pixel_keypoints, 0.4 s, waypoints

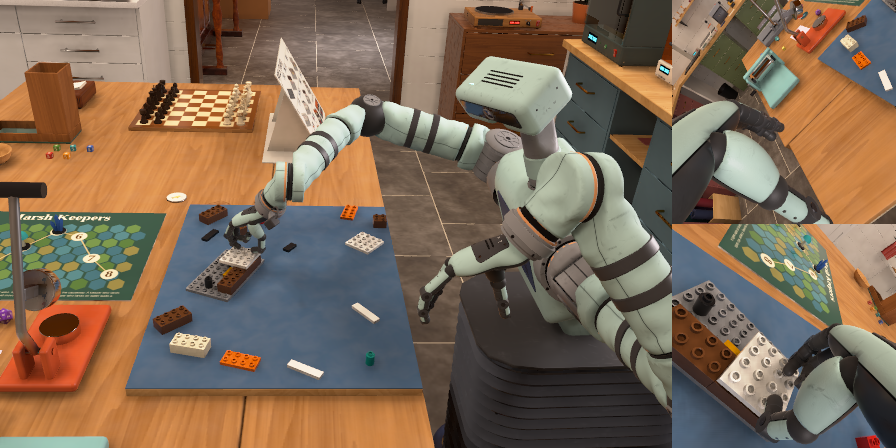R -189 57 1330, -3 87 49, -92 -21 32, 13, tips 14 21 91, 14 57 92, 5 36 62. L 158 107 776, -3 87 50, 100 1 5, 81, tips 13 10 103, 18 -89 104, 3 -90 105. Base. Camera 775, 3 -87 -50

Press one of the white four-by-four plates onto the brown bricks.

R407467502416545503404540501t500502500i500499501m500500500 L641502500 B500500500
